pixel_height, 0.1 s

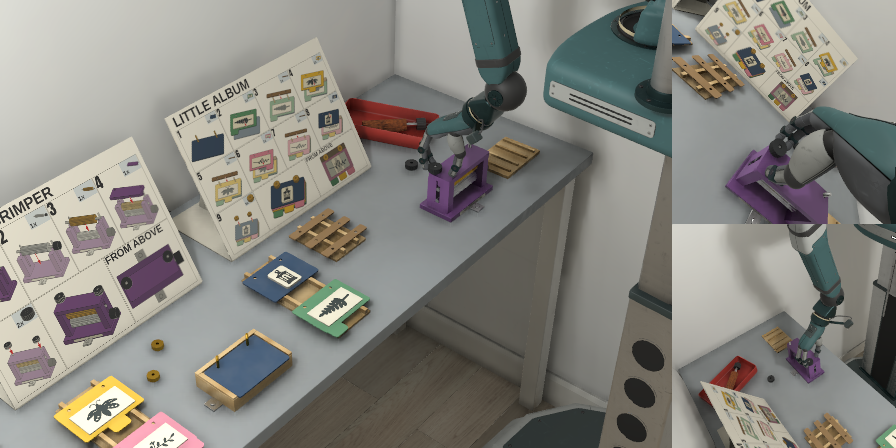R 196 1172 1726, -1 100 0, -78 -1 62, 38, tips 16 24 124, 27 78 126, 7 75 127. Base. Camera 1280, -1 61 80, 100 1 0

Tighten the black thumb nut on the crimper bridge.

R443161107499504500492t500500500i497490499m499491498 B500500499
